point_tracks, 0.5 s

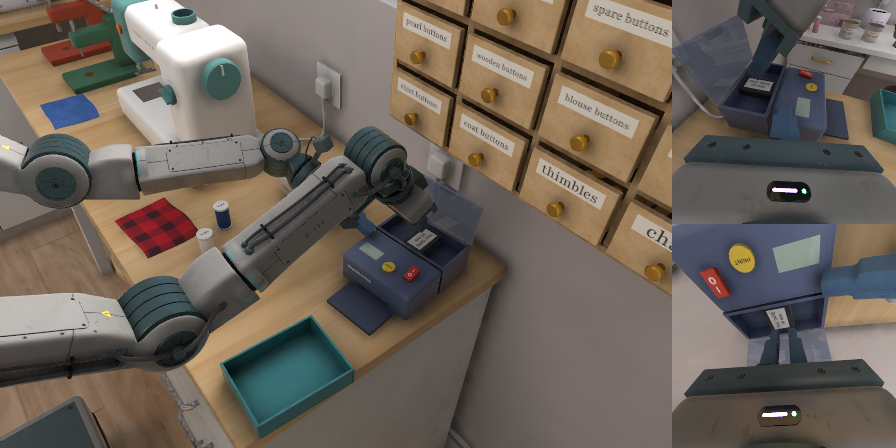R 139 -5 927, 40 42 81, -60 -54 58, 13. L 55 8 950, 75 65 -11, -58 57 -58, 0. Camera 729, 0 -73 -68
0: (393.9, 186.6, 0.829)
1: (422.5, 225.3, 0.917)
2: (409.4, 215.0, 0.936)
10: (315.3, 183.5, 0.962)
11: (363.3, 230.7, 0.944)
12: (369.5, 224.1, 0.956)

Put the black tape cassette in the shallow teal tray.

0: (396.3, 187.6, 0.833)
1: (421.7, 224.3, 0.924)
2: (413.7, 218.0, 0.936)
10: (317.5, 184.9, 0.966)
11: (365.4, 232.0, 0.947)
12: (371.5, 225.4, 0.959)
